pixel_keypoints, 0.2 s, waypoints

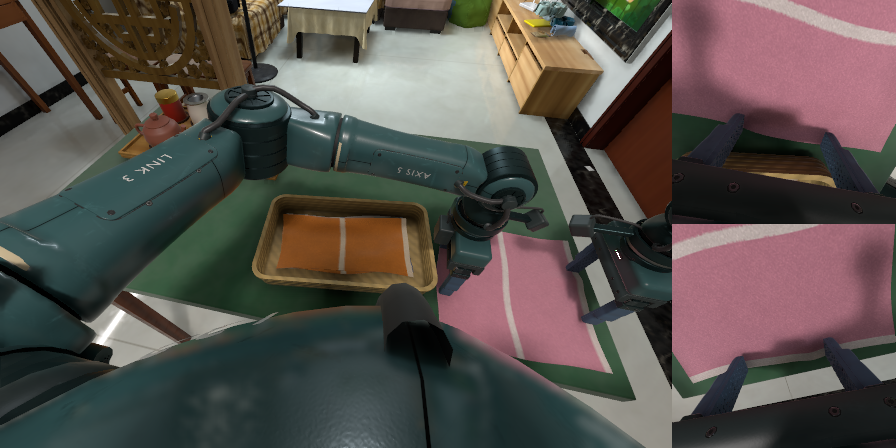R 420 114 464, 1 62 79, 24 -76 60, 86. L 200 75 495, 0 62 79, -25 76 -60, 86. Base. Head 12 52. Camera 455, 0 -62 -79

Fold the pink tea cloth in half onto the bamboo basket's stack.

R805543508 L634501506
